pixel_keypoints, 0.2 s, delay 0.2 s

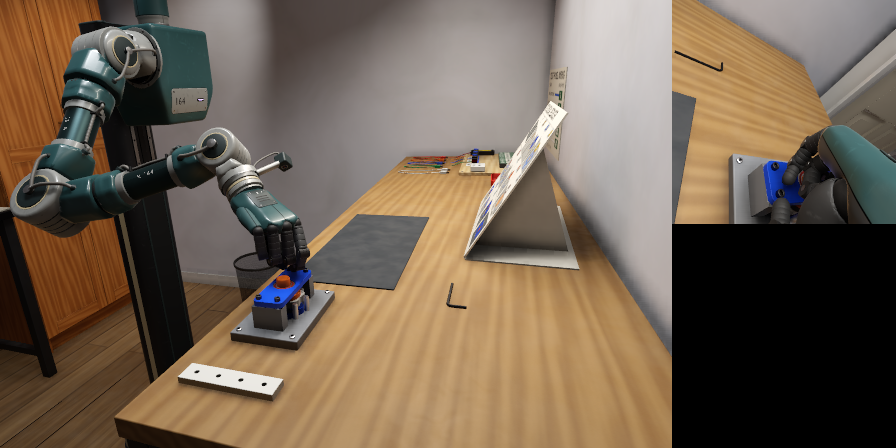R -74 76 666, 16 97 17, 64 3 -76, 6, tips 17 32 106, 18 61 109, 6 43 69, -10 42 61, -22 40 55. Base. Camera 318, -6 -95 -30

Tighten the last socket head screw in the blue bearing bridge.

R434461483448572490460570511t500500500i500500499m500500505r500498504l501498503 B500500500
